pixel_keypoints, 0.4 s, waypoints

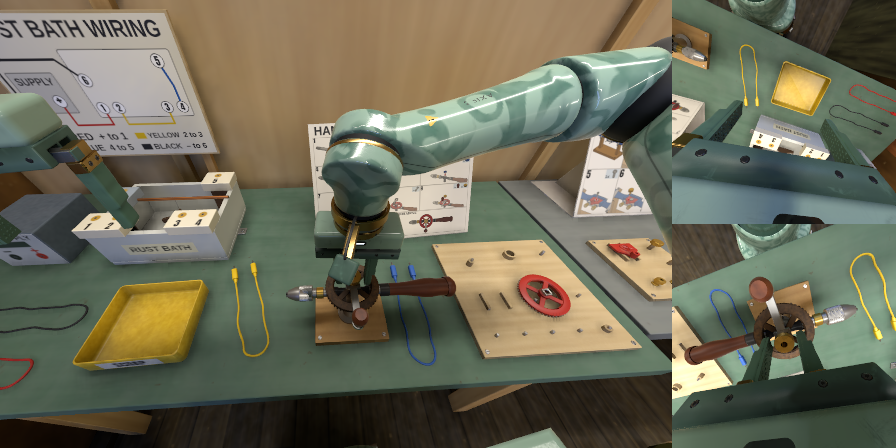R 28 84 380, 0 72 69, -100 -2 1, 34. L -297 -1 255, 0 72 70, -98 14 -14, 110. Base. Head -12 44. Camera 475, 0 -72 -70

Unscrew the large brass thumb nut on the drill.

R520496500526594457507559541 L119322498160509499295485499 B500500500 E501500
